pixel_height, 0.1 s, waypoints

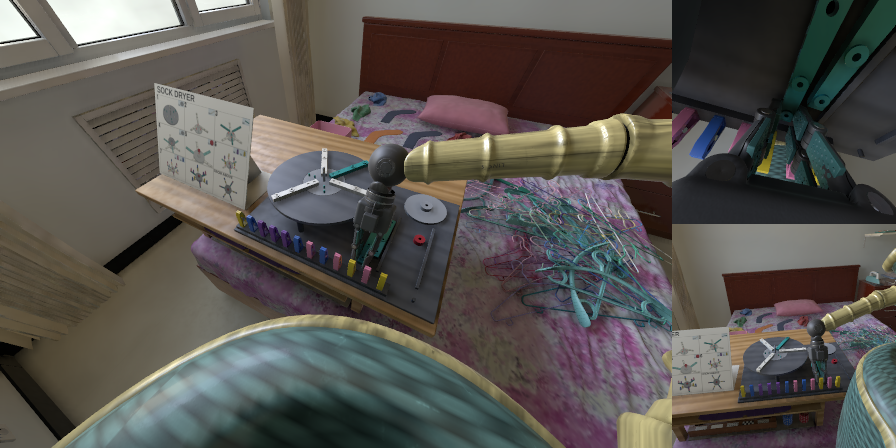R 67 483 306, -19 90 -39, 90 0 -44, 17. Camera 523, 0 76 65, 100 0 0

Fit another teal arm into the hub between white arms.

R362233124499500500483
